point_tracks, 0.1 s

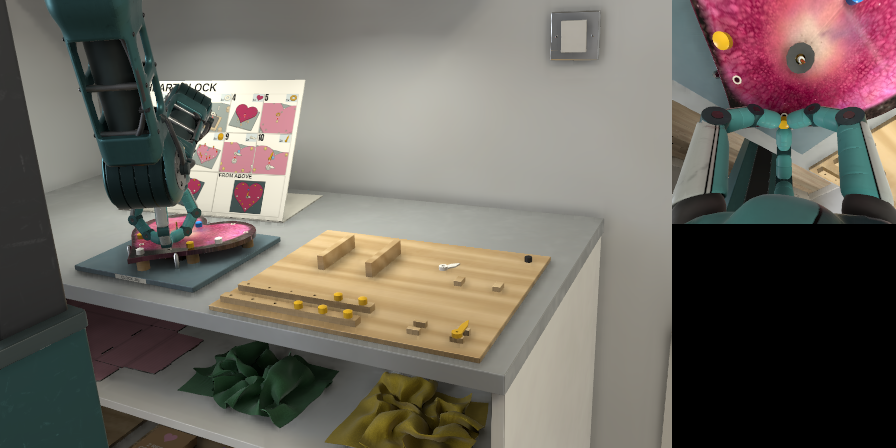R -285 35 1229, 7 95 31, 94 4 -33, 10, tips 0 -13 136, 11 6 136, -11 7 136. Base. Camera 1314, -7 -95 -32
0: (157.1, 175.4, 1.191)
1: (159.8, 243.3, 1.234)
2: (174.9, 244.2, 1.224)
3: (0.000, -0.013, 0.136)
4: (0.011, 0.006, 0.136)
5: (-0.011, 0.007, 0.136)
base: (0.000, 0.000, 0.000)

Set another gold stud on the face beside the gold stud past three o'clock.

0: (157.6, 179.0, 1.193)
1: (162.7, 246.8, 1.234)
2: (172.8, 247.4, 1.227)
3: (0.000, -0.011, 0.135)
4: (0.008, 0.005, 0.134)
5: (-0.009, 0.005, 0.135)
